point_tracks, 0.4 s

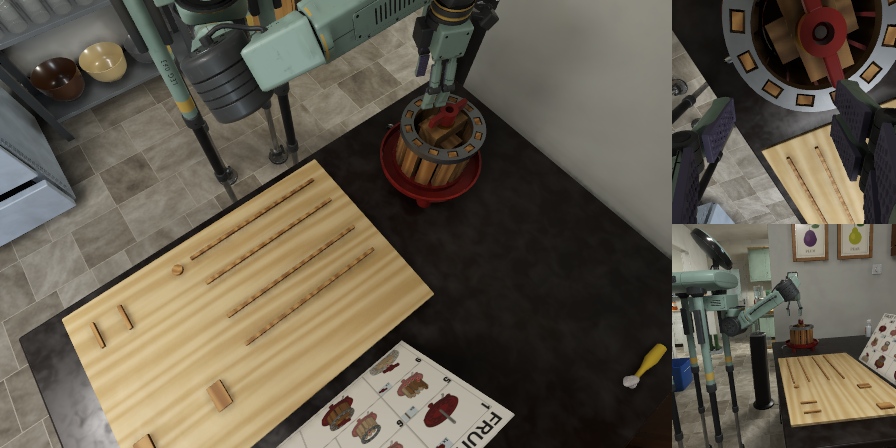R 175 -268 695, 0 41 91, 21 89 -40, 70. Base. Camera 1551, 0 -41 -91
0: (443.9, 26.6, 0.585)
1: (419.6, 66.1, 0.713)
2: (434.4, 101.0, 0.677)
base: (0.000, 0.000, 0.000)

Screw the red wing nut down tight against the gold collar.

0: (397.7, 6.2, 0.583)
1: (381.2, 49.6, 0.711)
2: (394.0, 83.7, 0.675)
